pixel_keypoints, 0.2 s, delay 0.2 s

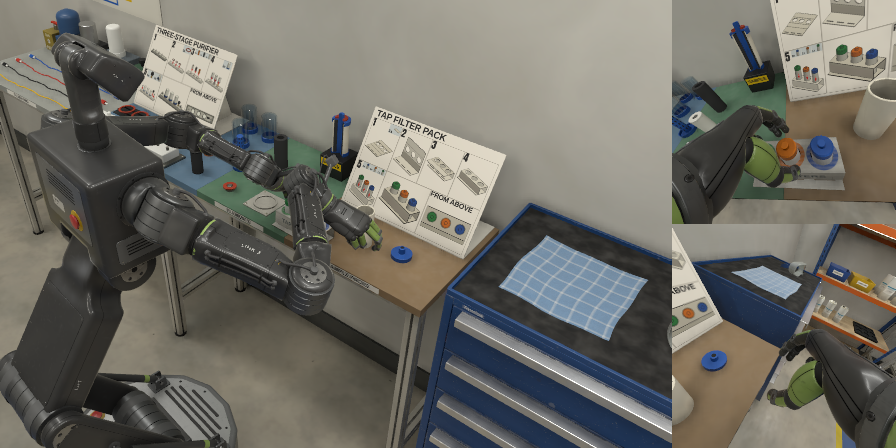R 65 40 1531, 25 62 75, 85 24 -48, 56, tips 15 11 125, 24 82 125, 7 82 125, -10 40 66, -22 39 59. L -86 -43 1755, 31 81 50, -33 59 -74, 55, tips 15 -11 124, 24 -80 125, 6 -82 125, -10 -40 59, -22 -40 53. Base. Camera 1945, 4 -80 -60

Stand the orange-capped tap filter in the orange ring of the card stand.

Rt500500500i500501500m500500500r500500500l500500500 L453418498462485496473460499t500500500i500498500m500499501r500499506l500501506 B500500500
